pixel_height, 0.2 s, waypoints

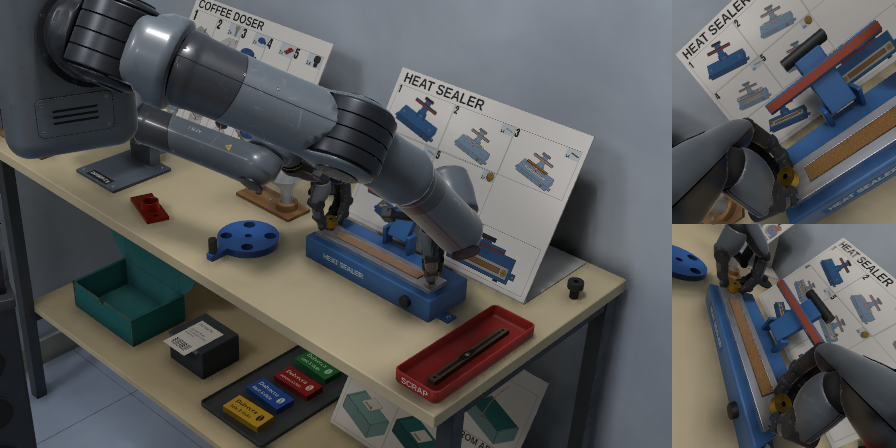R 176 924 1464, 1 100 -2, 10 2 99, 16, tips 17 28 123, 25 62 125, 6 60 123, -14 42 56. L 7 925 1627, 1 100 0, -67 1 -74, 15, tips 17 -31 123, 25 -65 125, 6 -60 123, -14 -43 56. Base. Camera 1001, 1 50 87, 100 -2 0

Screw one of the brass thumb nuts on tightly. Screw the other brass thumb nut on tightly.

R430270074501543500485t504519494i499489496m500495498r500501500 L329219075499544499485t504482494i499513496m500506498r500500500
